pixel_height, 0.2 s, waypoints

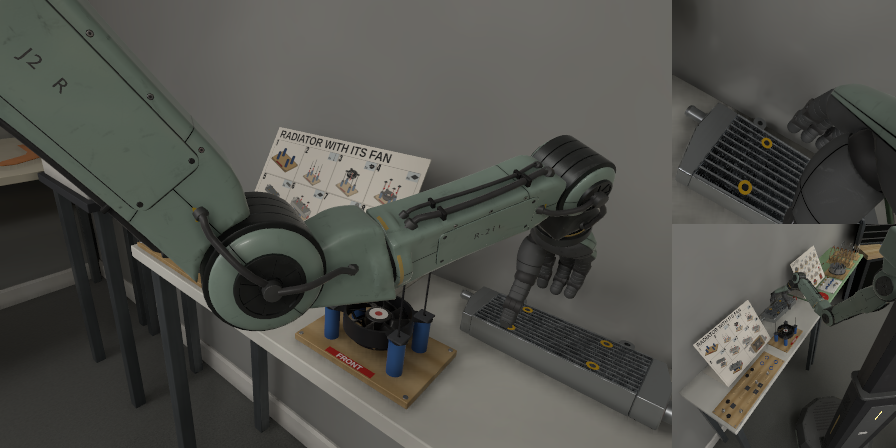R 313 351 554, -7 100 5, 71 2 71, 115, tips 20 -21 143, 27 132 145, 5 133 146, -16 133 141. Base. Camera 445, 1 39 92, 100 -4 0

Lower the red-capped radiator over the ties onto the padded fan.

R548311071496500494499t500499498i500500499m500499500r500500500 B500500500
